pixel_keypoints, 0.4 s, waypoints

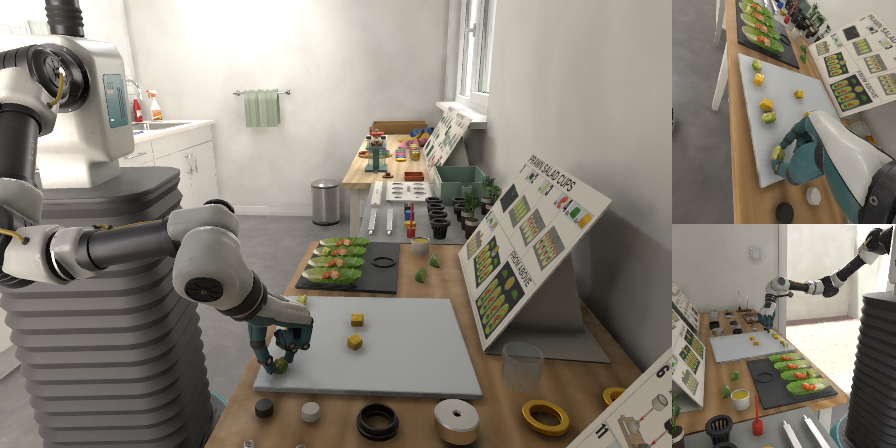R -85 207 658, 3 95 32, 70 -24 67, 9, tips 15 30 124, 15 63 125, 7 44 67, -10 40 60, -21 39 54. Base. Camera 434, -2 -95 -32

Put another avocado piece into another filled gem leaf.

R437587497438698502448689493t501511497i502489497m500500496r500501497l500501497 B500500500
